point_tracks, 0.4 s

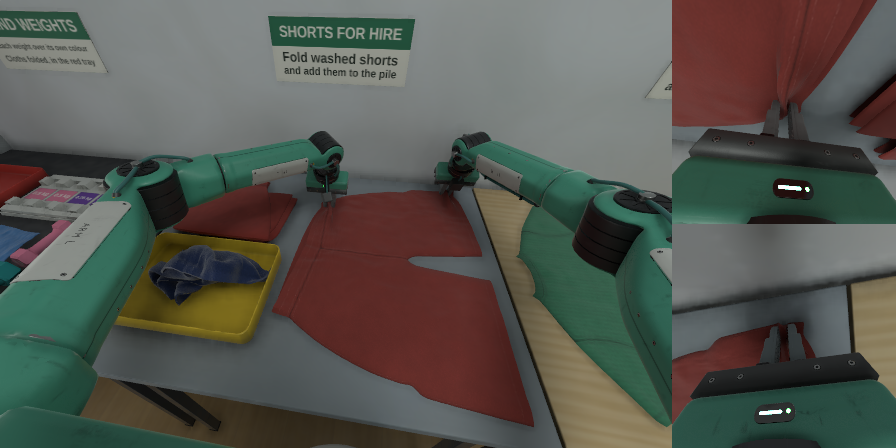R 350 -106 877, 5 39 92, 99 9 -10, 13. L -20 -65 835, 3 53 85, -99 -9 10, 13. Base. Head 9 43. Camera 1343, 0 -73 -69
0: (457.9, 168.2, 0.767)
1: (439.2, 189.4, 0.879)
2: (449.8, 190.2, 0.875)
10: (326.0, 174.8, 0.733)
11: (323.0, 201.2, 0.836)
12: (333.7, 202.1, 0.833)
base: (0.000, 0.000, 0.000)
head: (0.149, 0.753)

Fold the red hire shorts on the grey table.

0: (455.5, 168.6, 0.769)
1: (438.5, 189.7, 0.880)
2: (446.4, 190.4, 0.878)
10: (328.5, 175.8, 0.735)
11: (326.5, 202.1, 0.838)
12: (334.7, 202.8, 0.835)
